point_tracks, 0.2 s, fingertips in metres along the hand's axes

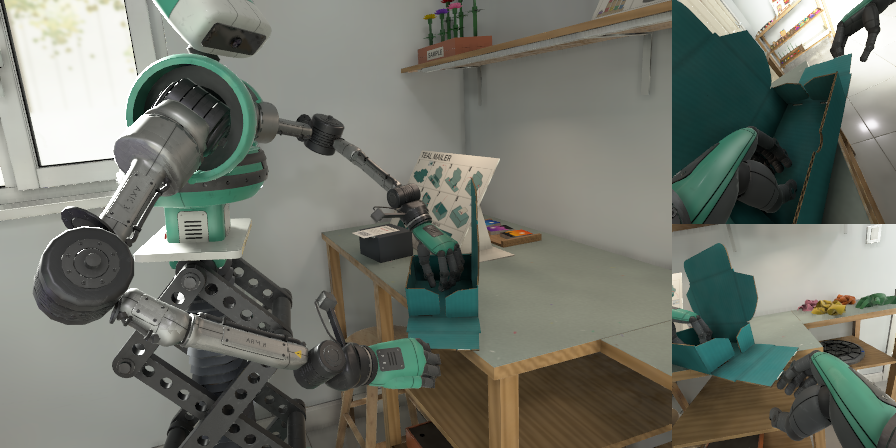R 128 242 851, 29 43 86, 94 -28 -18, 26, tips 15 26 124, 21 67 125, 4 67 125, -12 68 122, -27 69 109. L 231 135 1109, 12 97 19, -56 -9 82, 17, tips 15 -31 124, 21 -63 125, 4 -64 125, -12 -63 122, -28 -66 109. Base. Camera 422, -9 -97 -23
0: (396.1, 347.4, 0.748)
1: (396.0, 364.6, 0.855)
2: (421.4, 358.7, 0.846)
3 thumb: (0.015, 0.026, 0.124)
4 index: (0.021, 0.067, 0.125)
5 middle: (0.004, 0.067, 0.125)
6 ring: (-0.012, 0.068, 0.122)
7 little: (-0.027, 0.069, 0.109)
10: (432.5, 231.3, 1.086)
11: (430.8, 281.0, 1.124)
12: (442.8, 284.2, 1.093)
13 thumb: (0.015, -0.031, 0.124)
14 index: (0.021, -0.063, 0.125)
15 middle: (0.004, -0.064, 0.125)
16 ring: (-0.012, -0.063, 0.122)
17 little: (-0.028, -0.066, 0.109)
base: (0.000, 0.000, 0.000)

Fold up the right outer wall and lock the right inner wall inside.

0: (396.4, 337.5, 0.772)
1: (396.1, 355.7, 0.879)
2: (421.0, 349.9, 0.870)
3 thumb: (0.015, 0.027, 0.124)
4 index: (0.021, 0.066, 0.125)
10: (430.9, 238.7, 1.095)
11: (425.3, 286.6, 1.143)
12: (444.4, 292.2, 1.094)
13 thumb: (0.015, -0.009, 0.127)
14 index: (0.021, -0.064, 0.125)
16 ring: (-0.012, -0.064, 0.122)
